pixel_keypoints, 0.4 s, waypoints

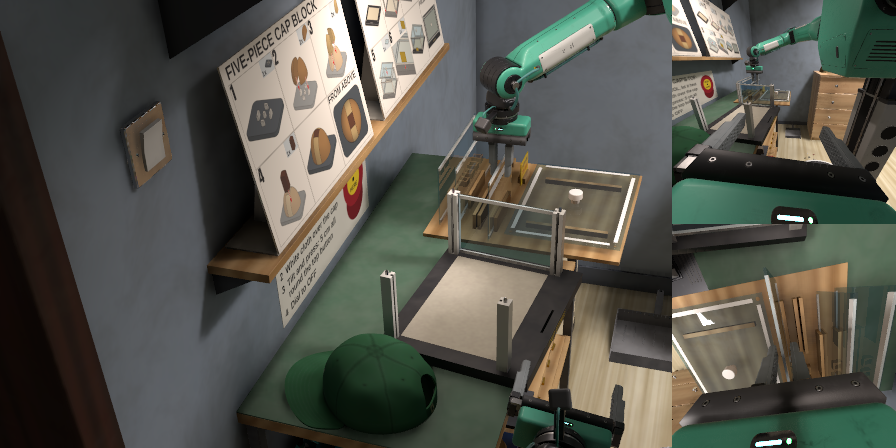R 351 -116 1830, 8 85 52, -92 -14 38, 19. L 310 211 1137, 33 -47 82, 94 23 -24, 110. Base. Camera 1810, -9 -85 -52

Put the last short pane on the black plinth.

R664341500667418502658417498 L721828500
